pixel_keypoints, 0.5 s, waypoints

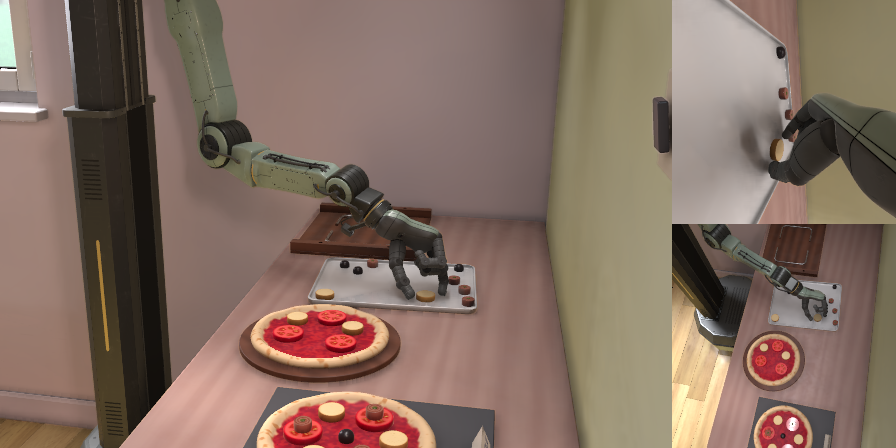R 178 129 1550, 17 91 -38, 96 -8 26, 29, tips 19 23 148, 19 90 150, 8 53 89, -14 48 80. Camera 1404, 0 -96 -30

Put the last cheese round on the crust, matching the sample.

R575514500578598501597595500t500504501i501493500m500500500r500500500
